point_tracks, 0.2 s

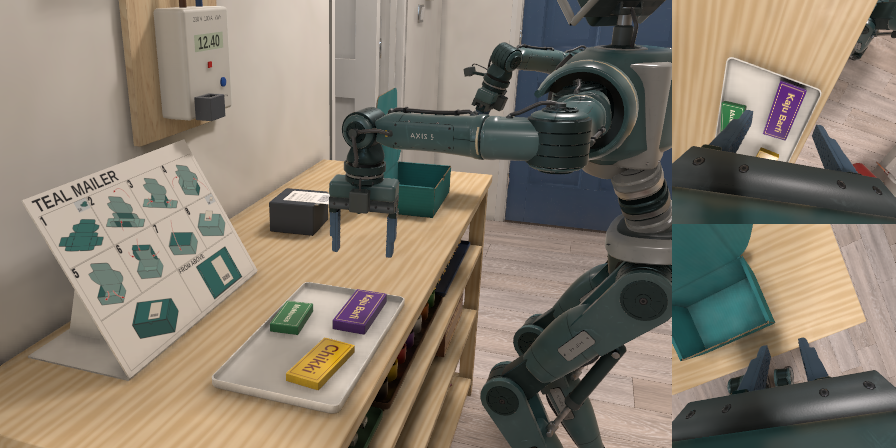R 378 -256 1824, -29 83 48, 50 -30 82, 40. L 46 39 1163, -1 93 36, 97 10 -22, 84. Base. Camera 556, 0 -94 -34
0: (491.8, 88.0, 1.766)
1: (470.3, 130.9, 1.799)
2: (477.5, 126.9, 1.848)
10: (363.4, 179.4, 1.120)
11: (391.3, 248.6, 1.152)
12: (332.8, 242.4, 1.175)
base: (0.000, 0.000, 0.000)

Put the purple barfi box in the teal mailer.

0: (491.7, 88.0, 1.767)
1: (470.2, 130.9, 1.800)
2: (477.5, 126.9, 1.849)
10: (359.3, 197.4, 1.112)
11: (387.2, 268.3, 1.136)
12: (329.5, 260.2, 1.168)
